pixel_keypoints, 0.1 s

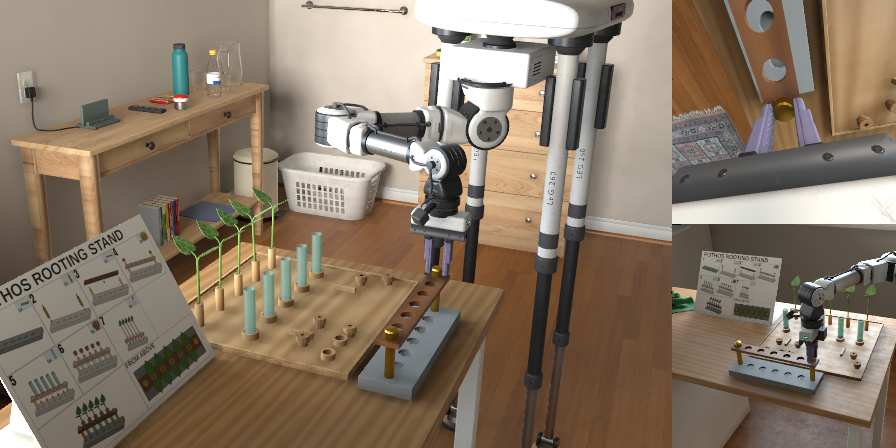R 206 89 1628, -2 94 35, -92 -16 36, 24. Base. Camera 775, 2 -94 -35

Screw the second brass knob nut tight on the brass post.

R604480500603566500597561500 B500500500
